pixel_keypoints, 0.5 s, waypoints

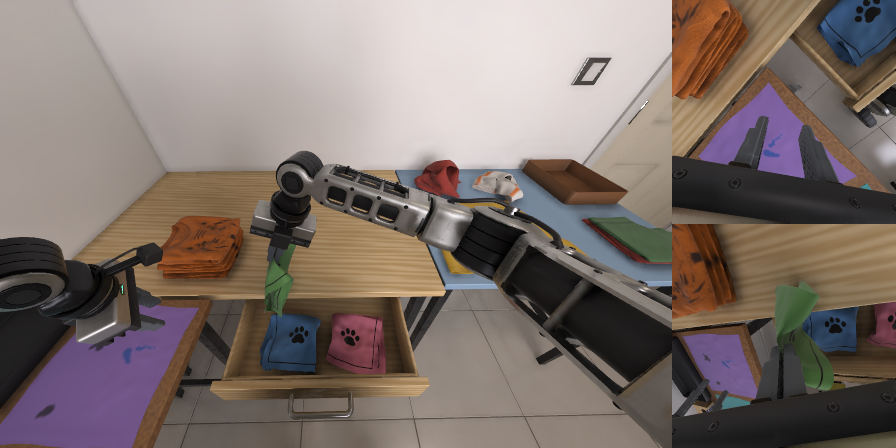R -132 68 479, -37 70 61, 93 27 26, 2. L -339 165 415, 0 54 84, 52 72 -46, 36. Base. Head 0 42. Camera 1328, 0 -74 -67

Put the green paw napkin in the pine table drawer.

R429534366409592383418594381 L260605500 B500500500 E500500
